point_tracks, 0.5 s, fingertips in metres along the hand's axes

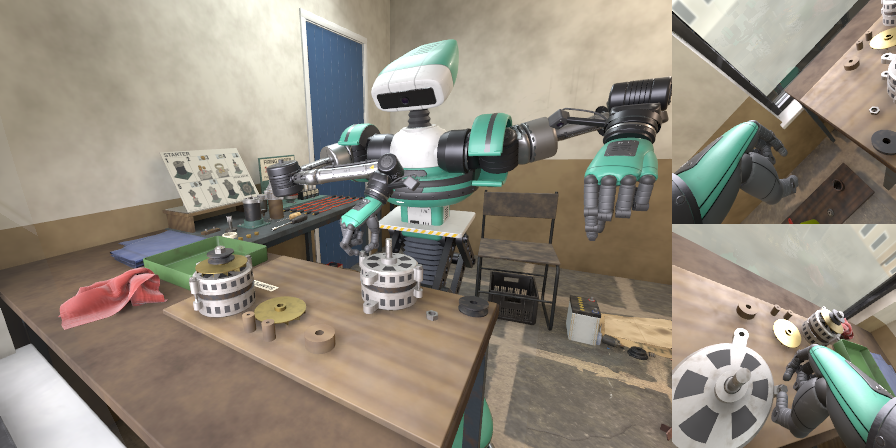R 61 74 764, 7 97 25, -90 17 -41, 8, tips 17 30 107, 19 62 108, 7 43 69, -10 41 60, -22 40 54. L 404 6 495, 5 97 25, 72 -21 66, 19, tips 15 -23 124, 15 -71 125, 6 -44 74, -10 -40 66, -21 -39 60. Base. Camera 371, -5 -97 -25
0: (357.6, 204.9, 0.734)
1: (365.4, 252.7, 0.770)
2: (355.4, 255.1, 0.759)
3 thumb: (0.017, 0.030, 0.107)
4 index: (0.019, 0.062, 0.108)
5 middle: (0.007, 0.043, 0.069)
6 ring: (-0.010, 0.041, 0.060)
7 little: (-0.022, 0.040, 0.054)
10: (607.4, 147.6, 0.465)
11: (597.3, 224.2, 0.508)
12: (592.6, 229.6, 0.482)
13 thumb: (0.015, -0.023, 0.124)
14 index: (0.015, -0.071, 0.125)
15 middle: (0.006, -0.044, 0.074)
16 ring: (-0.010, -0.040, 0.066)
17 little: (-0.021, -0.039, 0.060)
base: (0.000, 0.000, 0.000)

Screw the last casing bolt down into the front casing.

0: (358.2, 205.6, 0.732)
1: (361.4, 252.4, 0.777)
2: (359.4, 256.6, 0.751)
3 thumb: (0.017, 0.031, 0.107)
4 index: (0.019, 0.063, 0.108)
5 middle: (0.007, 0.044, 0.074)
6 ring: (-0.010, 0.041, 0.065)
7 little: (-0.022, 0.040, 0.058)
10: (607.3, 147.6, 0.465)
11: (597.2, 224.2, 0.508)
12: (592.4, 229.7, 0.482)
16 ring: (-0.010, -0.040, 0.065)
